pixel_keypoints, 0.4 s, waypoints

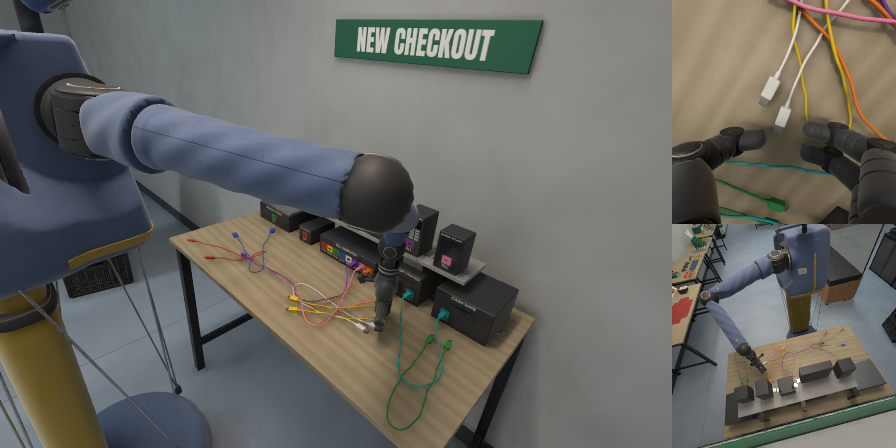R 139 297 1102, -6 89 45, 24 -43 87, 40, tips 0 -32 159, 15 30 160, -15 30 160. Base. Camera 787, 6 -89 -45

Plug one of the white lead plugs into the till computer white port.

R548595500540650501547633498t500500500i500500500m500500500 B500500500
